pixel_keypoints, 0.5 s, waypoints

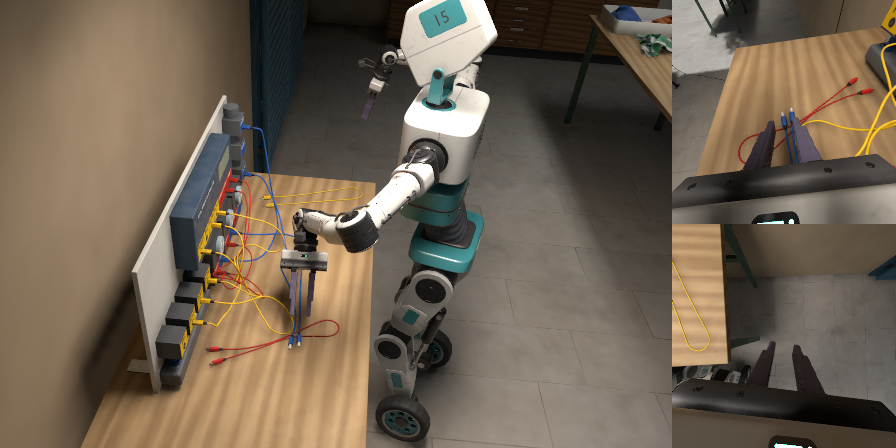R 117 -428 2416, -29 73 62, 26 -56 79, 32. L -98 241 1697, -7 98 -20, -100 -7 0, 32. Base. Camera 1274, 6 -80 -59

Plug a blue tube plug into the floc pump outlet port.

R539296500 L465579494453643493472645494 B500500500
